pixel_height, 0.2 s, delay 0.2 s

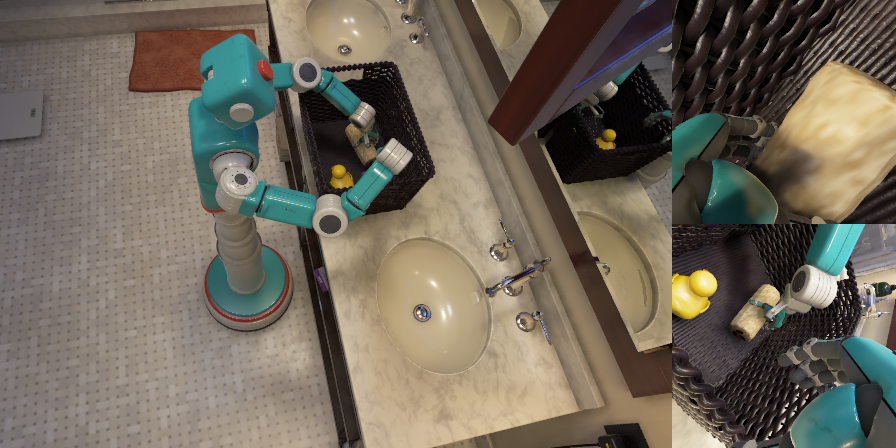R 216 979 634, 27 96 -7, -21 13 97, 54, tips 9 -1 82, 14 63 83, -2 62 83, -10 63 80, -19 64 70. L 204 1212 871, -30 95 -6, -87 -29 -40, 57, tips 10 2 82, 14 -64 83, 3 -65 82, -9 -65 80, -18 -60 72. Camera 1679, 8 90 43, 100 -9 0

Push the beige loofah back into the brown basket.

R385168700500500500501t500500500i500500500m500499500r501501500l500500500 L364144467500500500507t500506500i500496500m500495500r501495500l500496498
